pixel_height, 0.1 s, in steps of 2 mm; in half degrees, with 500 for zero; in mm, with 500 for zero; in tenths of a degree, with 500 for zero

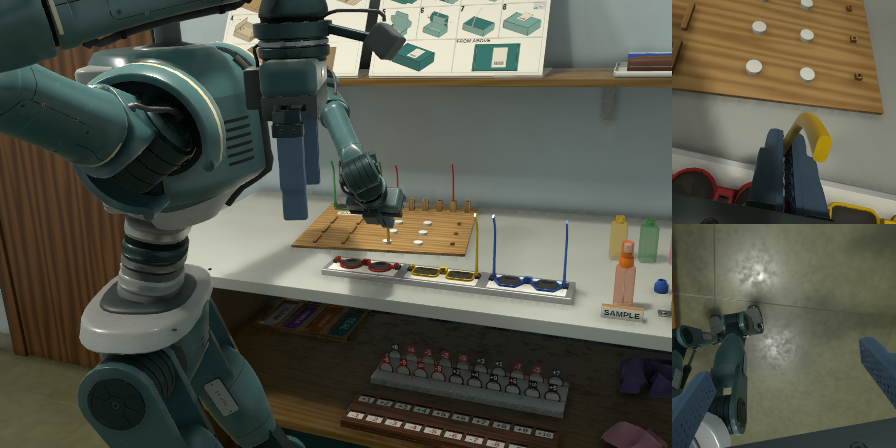R -39 166 621, 0 100 0, -7 0 -100, 110. L 90 457 1397, 28 69 67, 92 -1 -38, 4. Base. Camera 1365, -1 31 95, 100 5 0

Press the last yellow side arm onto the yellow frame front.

R302187600 L396230450499501500496 B500500500
